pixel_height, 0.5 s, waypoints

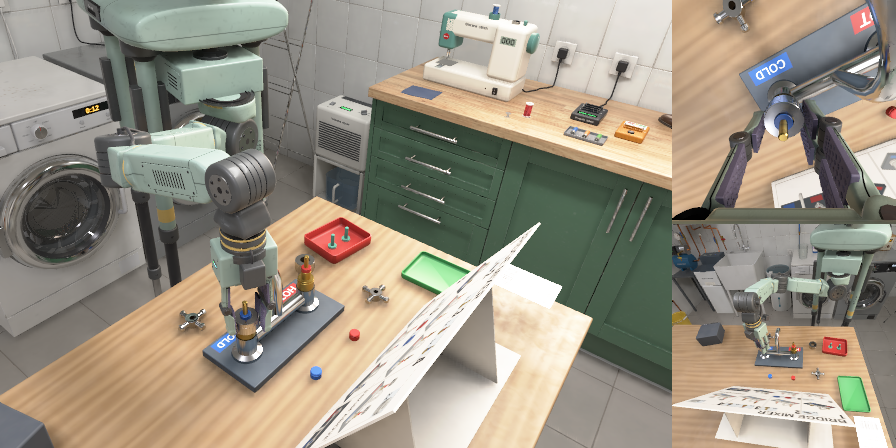R -105 582 582, 0 100 -1, 90 1 45, 38. Base. Camera 681, 3 56 83, 100 -6 0

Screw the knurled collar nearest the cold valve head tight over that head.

R246317098500500500496 B500500500
